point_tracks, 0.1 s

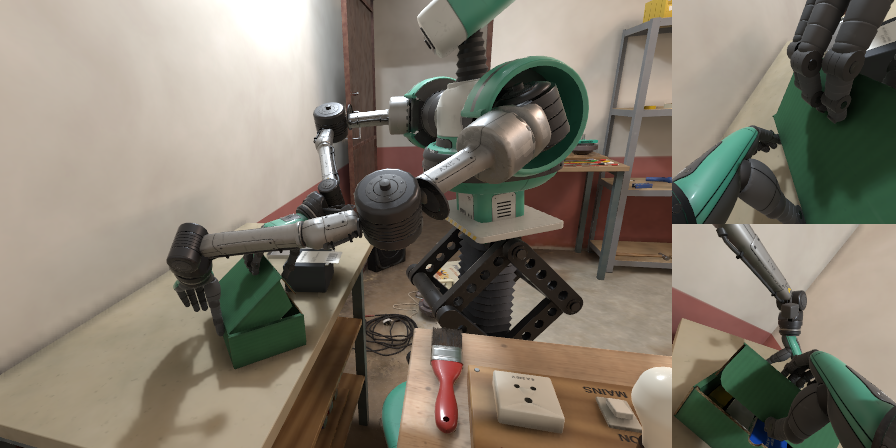R -140 99 776, -31 95 4, -75 -22 -62, 59, tips 16 9 124, 21 83 125, 4 83 125, -13 84 122, -27 86 109. L -252 190 752, 13 93 34, 47 25 -85, 96, tips 15 12 123, 20 -105 124, 4 -106 125, -12 -107 122, -28 -104 102. Base. Camera 456, -6 -95 -31
0: (286.5, 216.0, 0.772)
1: (284.8, 272.0, 0.801)
2: (253.0, 266.7, 0.752)
3: (0.016, 0.009, 0.124)
4: (0.021, 0.083, 0.125)
5: (0.004, 0.083, 0.125)
6: (-0.013, 0.084, 0.122)
7: (-0.027, 0.086, 0.109)
10: (198.5, 262.8, 0.711)
11: (219.1, 328.4, 0.703)
12: (208.4, 302.6, 0.801)
13: (0.015, 0.012, 0.123)
14: (0.020, -0.105, 0.124)
15: (0.004, -0.106, 0.125)
16: (-0.012, -0.107, 0.122)
17: (-0.028, -0.104, 0.102)
base: (0.000, 0.000, 0.000)

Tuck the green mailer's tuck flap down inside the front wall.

0: (274.3, 219.8, 0.759)
1: (277.8, 274.7, 0.794)
2: (249.8, 274.7, 0.754)
3: (0.015, 0.013, 0.124)
10: (198.9, 262.9, 0.712)
11: (219.4, 328.4, 0.704)
12: (208.9, 302.6, 0.802)
14: (0.022, -0.105, 0.124)
15: (0.004, -0.107, 0.125)
17: (-0.028, -0.105, 0.102)
